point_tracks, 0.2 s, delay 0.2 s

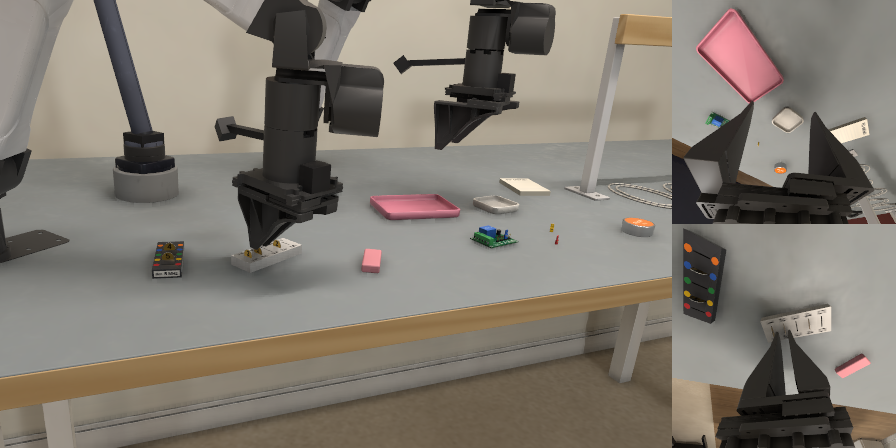R -92 17 689, -8 93 37, 65 -23 72, 12. L 185 -141 951, -5 95 32, 51 -25 82, 75. Camera 281, 5 -94 -33
0: (261.3, 139.2, 0.644)
1: (247.9, 240.5, 0.677)
2: (267.9, 233.9, 0.700)
10: (455.1, 63.3, 0.912)
11: (456.5, 134.6, 0.990)
12: (436.3, 142.1, 0.912)

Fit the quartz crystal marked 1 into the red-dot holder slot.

0: (261.7, 144.6, 0.646)
1: (248.3, 245.3, 0.679)
2: (268.2, 238.6, 0.702)
